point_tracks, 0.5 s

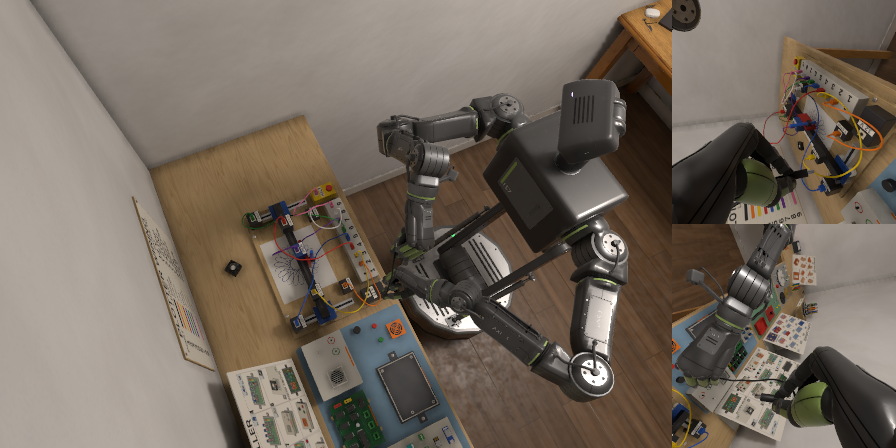R 137 63 1040, -56 54 63, 43 84 -34, 0, tips 14 40 125, 16 52 126, 6 44 68, -10 41 61, -22 40 55. L 131 182 1230, -71 51 49, 38 86 -34, 0, tips 15 -39 124, 17 -50 125, 6 -44 68, -10 -41 60, -21 -40 55. Base. Camera 1424, 3 -38 -92
0: (433.3, 222.0, 0.964)
1: (394.1, 247.3, 1.043)
2: (398.3, 255.0, 1.036)
3: (0.014, 0.040, 0.125)
4: (0.016, 0.052, 0.126)
5: (0.006, 0.044, 0.068)
6: (-0.010, 0.041, 0.061)
7: (-0.022, 0.040, 0.055)
10: (420.8, 271.0, 1.171)
11: (386.1, 295.3, 1.226)
12: (382.9, 288.4, 1.233)
13: (0.015, -0.039, 0.124)
14: (0.017, -0.050, 0.125)
15: (0.006, -0.044, 0.068)
16: (-0.010, -0.041, 0.060)
17: (-0.021, -0.040, 0.055)
base: (0.000, 0.000, 0.000)

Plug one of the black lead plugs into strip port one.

0: (412.7, 198.6, 1.062)
1: (378.3, 223.2, 1.142)
2: (382.1, 230.1, 1.135)
3: (0.015, 0.047, 0.123)
4: (0.017, 0.045, 0.123)
7: (-0.021, 0.040, 0.054)
10: (399.5, 254.0, 1.257)
11: (368.5, 273.3, 1.326)
12: (366.2, 266.8, 1.332)
13: (0.015, -0.044, 0.123)
14: (0.017, -0.046, 0.124)
16: (-0.010, -0.041, 0.061)
17: (-0.021, -0.040, 0.056)
